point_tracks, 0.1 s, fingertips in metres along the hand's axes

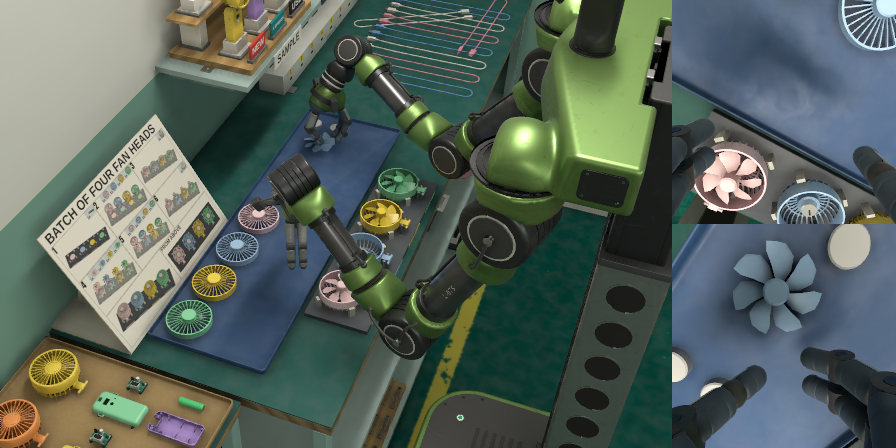R -18 -215 2124, 2 74 67, 91 -30 30, 25, tips 0 -22 145, 12 21 146, -12 21 147. L -81 37 1766, 0 74 67, -6 -67 74, 102, tips 0 61 145, 12 -59 147, -12 -59 147. Base. Camera 1348, 0 -73 -68
0: (326.1, 95.3, 2.043)
1: (319.2, 138.6, 2.117)
2: (335.8, 133.7, 2.131)
3 thumb: (0.000, -0.022, 0.145)
4 index: (0.012, 0.021, 0.146)
5 middle: (-0.012, 0.021, 0.147)
10: (293.8, 196.6, 1.686)
11: (294.7, 221.0, 1.812)
12: (296.4, 262.0, 1.721)
13 thumb: (0.000, 0.061, 0.145)
14 index: (0.012, -0.059, 0.147)
15 middle: (-0.012, -0.059, 0.147)
base: (0.000, 0.000, 0.000)

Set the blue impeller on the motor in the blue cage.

0: (317.9, 85.9, 2.077)
1: (310.2, 128.4, 2.151)
2: (326.8, 124.0, 2.165)
3 thumb: (0.000, -0.022, 0.146)
5 middle: (-0.012, 0.021, 0.146)
10: (293.8, 196.6, 1.686)
11: (294.8, 220.9, 1.812)
12: (296.5, 262.0, 1.721)
